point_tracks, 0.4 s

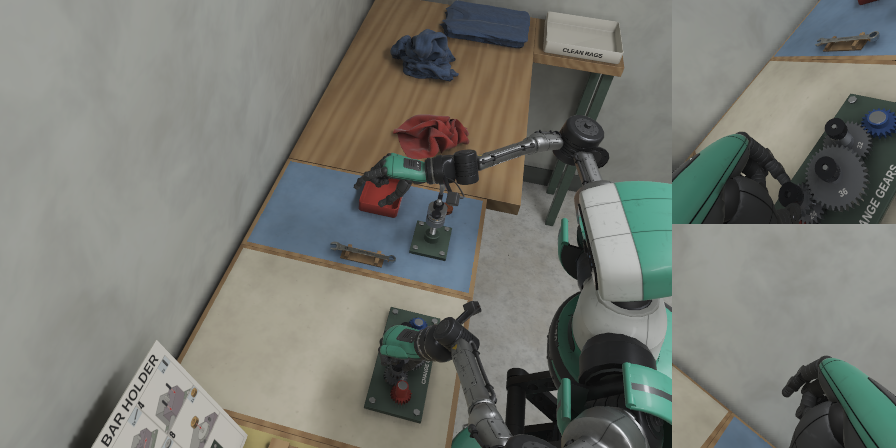R 80 -70 1387, -64 50 58, -76 -52 -39, 39, tips 15 9 124, 16 84 126, 6 43 74, -10 40 66, -22 40 60. L 130 285 1248, -5 72 70, 78 46 -42, 10, tips 15 -30 124, 16 -65 125, 6 -45 63, -10 -43 56, -22 -42 51. Base. Camera 1142, 4 -72 -70
0: (407.0, 163.1, 1.317)
1: (379.4, 199.3, 1.398)
2: (360.3, 185.5, 1.375)
3: (0.015, 0.009, 0.124)
4: (0.016, 0.084, 0.126)
5: (0.006, 0.043, 0.074)
6: (-0.010, 0.040, 0.066)
7: (-0.022, 0.040, 0.060)
10: (405.6, 326.1, 1.165)
11: (404.0, 364.8, 1.242)
12: (392.2, 356.8, 1.255)
13: (0.015, -0.030, 0.124)
14: (0.016, -0.065, 0.125)
15: (0.006, -0.045, 0.063)
16: (-0.010, -0.043, 0.056)
17: (-0.022, -0.042, 0.051)
base: (0.000, 0.000, 0.000)

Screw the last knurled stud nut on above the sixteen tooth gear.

0: (407.0, 162.8, 1.318)
1: (379.4, 199.1, 1.399)
2: (360.3, 185.2, 1.376)
5: (0.006, 0.044, 0.073)
7: (-0.021, 0.040, 0.060)
10: (405.8, 326.6, 1.166)
11: (399.7, 364.6, 1.244)
12: (396.4, 356.4, 1.257)
13: (0.016, -0.045, 0.119)
14: (0.018, -0.049, 0.120)
16: (-0.011, -0.043, 0.056)
